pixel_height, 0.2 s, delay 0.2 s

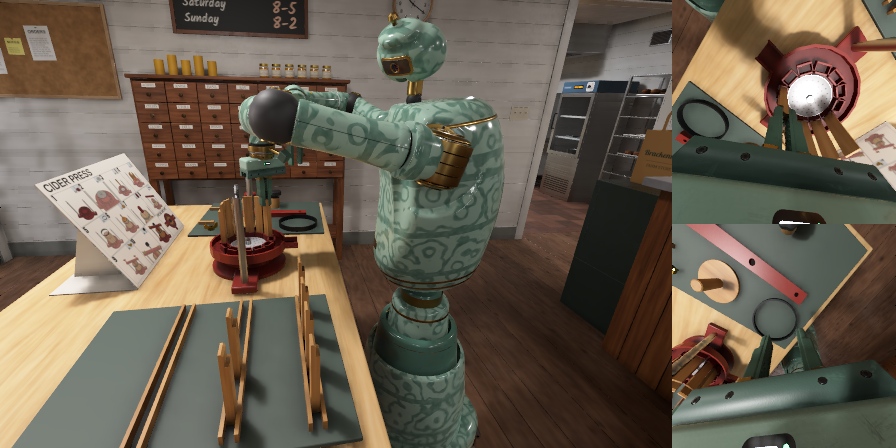R -142 212 1184, 0 100 -1, 60 1 80, 34. L -190 265 865, 1 100 1, -77 1 -64, 6. Base. Camera 442, 1 36 93, 100 -2 0

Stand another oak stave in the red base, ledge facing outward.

R294160230 L264199181500500500516 B500500500
